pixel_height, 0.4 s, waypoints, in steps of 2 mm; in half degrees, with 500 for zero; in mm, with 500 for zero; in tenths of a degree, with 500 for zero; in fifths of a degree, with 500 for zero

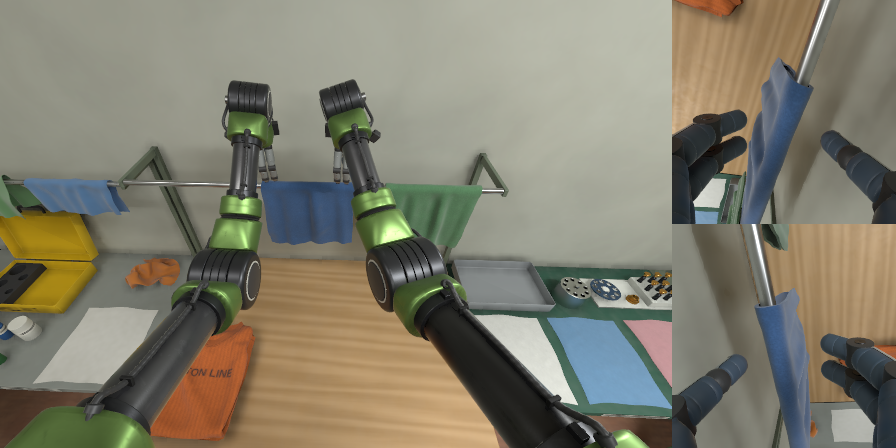R 21 429 688, 1 99 14, -12 14 -98, 58, tips 0 -38 146, 12 37 147, -12 37 146. L -179 431 698, 1 99 14, -17 -14 98, 58, tips 0 38 145, 12 -37 146, -12 -37 146. Base. Head 3 42. Camera 1854, 0 67 74, 100 0 0

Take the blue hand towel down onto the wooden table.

R343168711501500500502t500500500i500501500m500500500 L269166711500500500501t500500500i500499500m500500500 B500500500 E500501
